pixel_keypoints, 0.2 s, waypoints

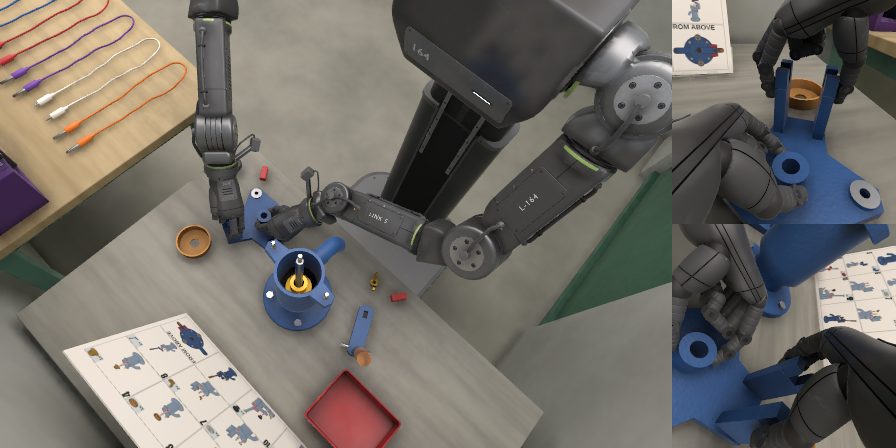R -225 -13 953, -27 43 86, 34 88 -33, 57, tips 12 4 105, 19 74 105, 5 74 105, -9 36 47, -18 35 43. L -161 -17 1007, -59 -16 79, 64 -69 34, 16, tips 12 -21 104, 12 -60 105, 5 -38 52, -9 -36 47, -18 -35 43. Base. Camera 962, 9 -38 -92

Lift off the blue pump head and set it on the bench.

R399447497390464498401515496t500499500i500502500m500502500r500499499l500500500 L457501498436478499422498497t501501500i500498500m500500500r500500500l500500500 B500500500
